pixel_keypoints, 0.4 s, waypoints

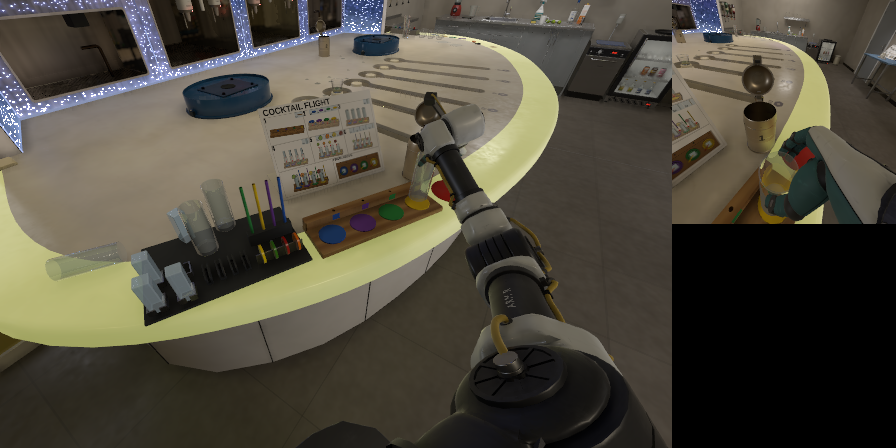R 273 -192 831, -35 41 85, 72 -46 52, 53, tips 15 10 124, 24 78 125, 6 77 126, -10 43 56, -22 41 51. Base. Head -35 41. Camera 595, 0 -74 -67

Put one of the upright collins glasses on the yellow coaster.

R619370522586415521596406513t501513499i500494500m500494499r500499500l500500500 B500500500 E501500
